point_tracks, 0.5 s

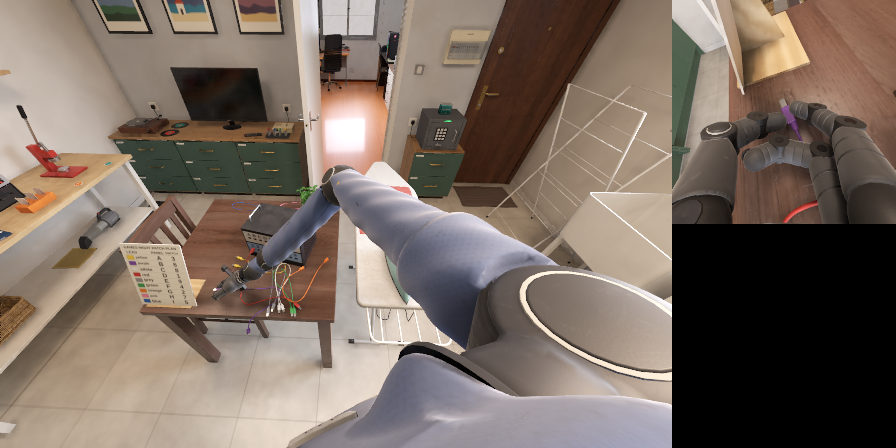R -523 301 1064, -75 45 49, 30 -44 85, 0, tips 0 -8 167, 15 16 177, -15 -25 119. Base. Camera 1730, 0 -72 -69
0: (233.2, 281.1, 1.005)
1: (217.3, 291.3, 1.055)
2: (220.5, 288.3, 1.072)
3: (0.000, -0.008, 0.167)
4: (0.015, 0.016, 0.177)
5: (-0.015, -0.025, 0.119)
base: (0.000, 0.000, 0.000)

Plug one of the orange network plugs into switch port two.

0: (229.4, 284.3, 1.013)
1: (213.6, 294.8, 1.061)
2: (216.7, 291.8, 1.078)
3: (0.000, 0.005, 0.158)
4: (0.015, -0.001, 0.171)
